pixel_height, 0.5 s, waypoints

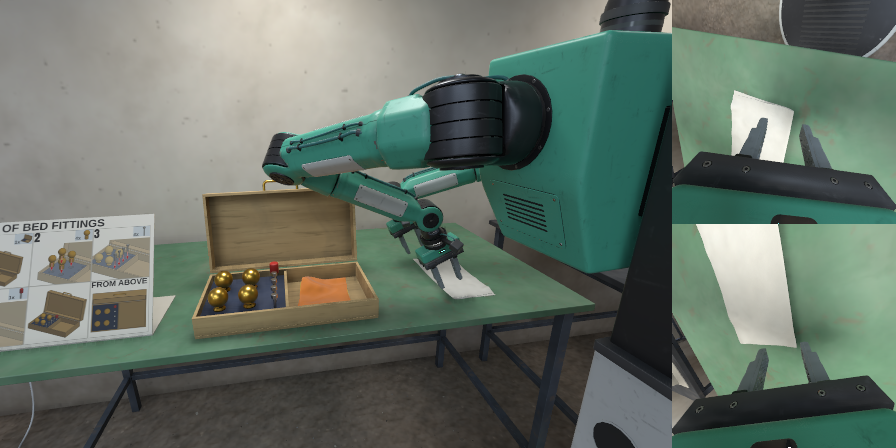R 263 430 1083, 41 91 10, -90 42 -16, 45. L 306 433 840, 39 92 8, -90 40 -16, 45. Base. Camera 494, -1 30 95, 100 2 0

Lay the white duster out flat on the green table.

R420235100493491529500 L452265100497509529500 B500500500
